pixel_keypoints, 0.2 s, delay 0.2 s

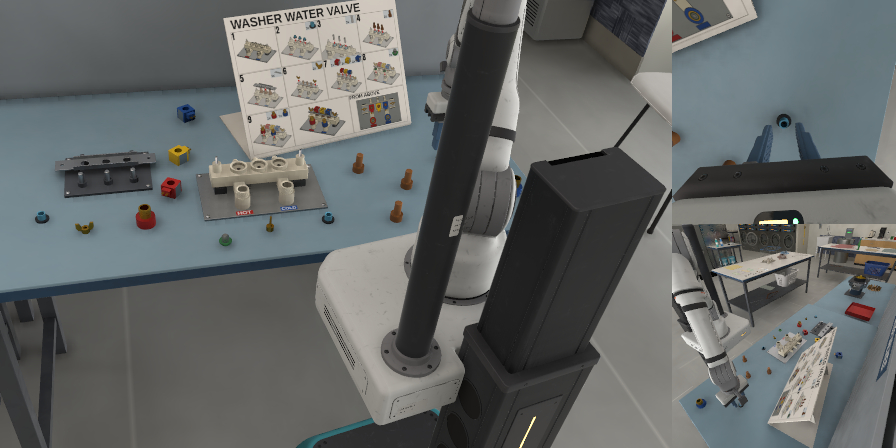R 245 -183 1548, -9 75 65, 96 -10 25, 32. Base. Camera 893, 9 -75 -65

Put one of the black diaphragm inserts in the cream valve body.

R616322511594391510615388510 B500500500
